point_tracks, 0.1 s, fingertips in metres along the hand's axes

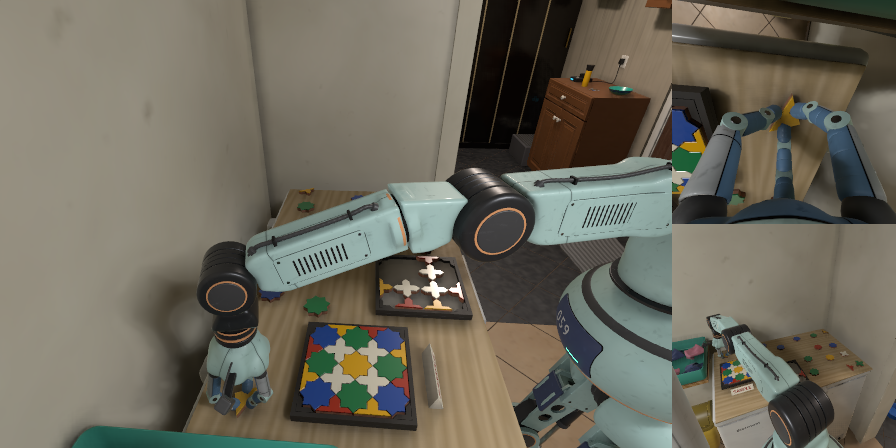R -150 285 614, -4 86 51, -88 -28 39, 14, tips 0 -11 147, 14 9 147, -15 9 146. Base. Camera 591, -1 -85 -52
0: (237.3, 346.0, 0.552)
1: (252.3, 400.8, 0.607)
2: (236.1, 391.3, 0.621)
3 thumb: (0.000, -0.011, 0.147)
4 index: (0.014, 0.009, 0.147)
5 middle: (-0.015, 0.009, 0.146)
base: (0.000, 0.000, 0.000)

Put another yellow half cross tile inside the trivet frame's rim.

0: (236.5, 342.3, 0.548)
1: (248.4, 395.9, 0.606)
2: (238.6, 390.2, 0.614)
3 thumb: (0.000, -0.006, 0.144)
4 index: (0.008, 0.005, 0.144)
5 middle: (-0.009, 0.005, 0.144)
